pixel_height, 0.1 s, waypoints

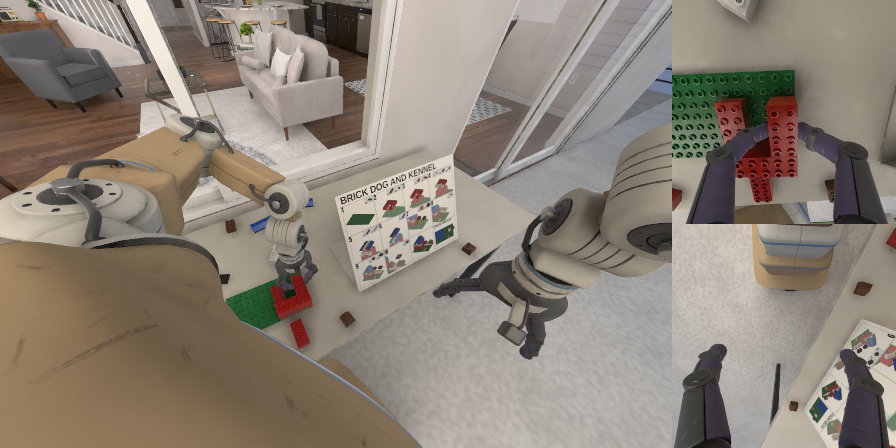R 247 397 135, 0 100 0, -74 0 67, 126, tips 0 -74 146, 0 74 147. L -108 597 305, -1 100 0, 90 1 43, 24, tips 0 20 144, 0 -21 145. Base. Head 42 48. Camera 640, 0 75 67, 100 0 0

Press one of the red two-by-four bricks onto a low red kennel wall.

R478318243500500500500 L298282044500499499486t500492498i500512497 B500500500 E499500
